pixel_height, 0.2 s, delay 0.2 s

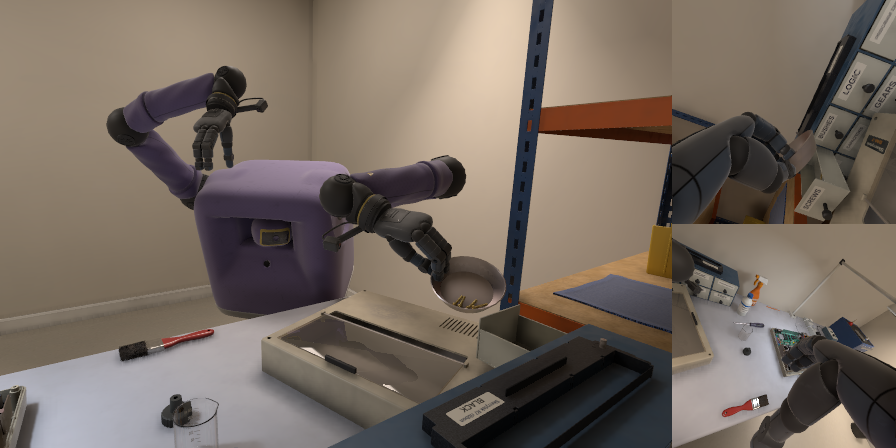R -246 22 781, 0 100 0, -22 0 -98, 83, tips 17 -11 104, 26 92 107, 7 92 107. L 155 170 542, 63 77 -5, -47 44 76, 0, tips 17 -35 104, 26 -47 106, 7 -47 106. Camera 390, 0 18 98, 100 -2 0

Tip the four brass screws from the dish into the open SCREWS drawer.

R217162368 L482272216526484491500t507461472i500529478m500518489
